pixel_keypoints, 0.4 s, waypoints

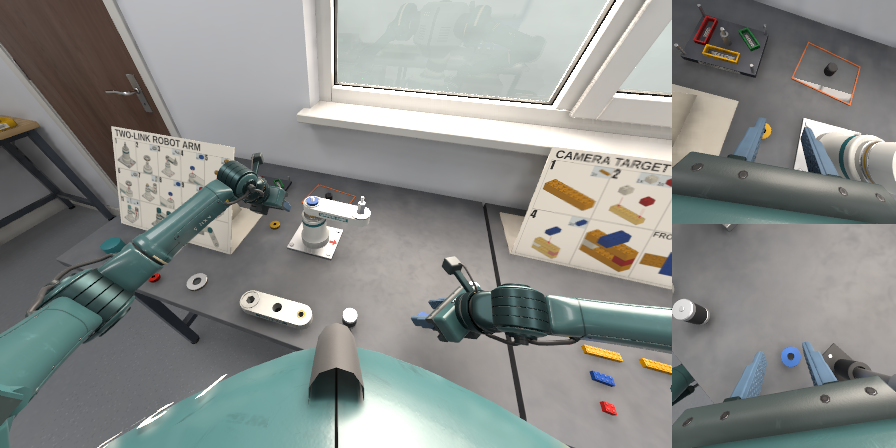R 200 195 520, -28 35 90, 79 -44 42, 51. L -169 -53 689, 16 19 97, 96 18 -20, 50. Base. Head 0 45. Camera 553, 0 -71 -71

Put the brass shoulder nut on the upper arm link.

R631628500578644500599616500 L419477592448493580427488576 B500500500
